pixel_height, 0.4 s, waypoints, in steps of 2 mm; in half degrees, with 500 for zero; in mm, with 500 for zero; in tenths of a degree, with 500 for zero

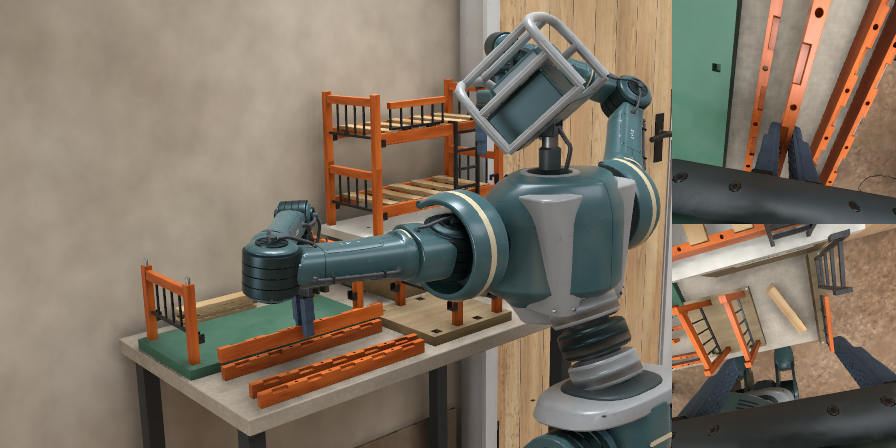R 345 284 1878, 0 100 -1, 79 0 61, 110. L -77 559 1535, 5 100 -7, 61 -8 -79, 11. Base. Camera 1406, -1 23 97, 100 4 0

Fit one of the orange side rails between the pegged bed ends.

R501145561 L284247493505500504489
